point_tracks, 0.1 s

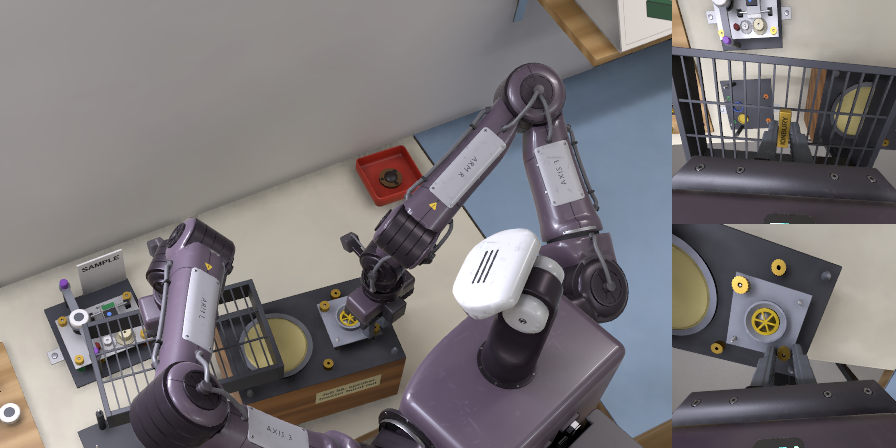R 65 169 1877, -6 57 82, 75 -51 42, 21. L -242 182 1760, -6 58 82, 94 -24 24, 14. Base. Camera 1802, 7 -57 -82
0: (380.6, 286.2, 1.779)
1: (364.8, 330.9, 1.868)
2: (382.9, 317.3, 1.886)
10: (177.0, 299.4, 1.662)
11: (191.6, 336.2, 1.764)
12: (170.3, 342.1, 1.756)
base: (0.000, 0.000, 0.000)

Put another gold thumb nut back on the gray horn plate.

0: (380.8, 286.4, 1.779)
1: (362.9, 332.5, 1.866)
2: (384.9, 316.0, 1.887)
10: (177.2, 298.9, 1.661)
11: (187.3, 337.0, 1.761)
12: (174.9, 340.4, 1.757)
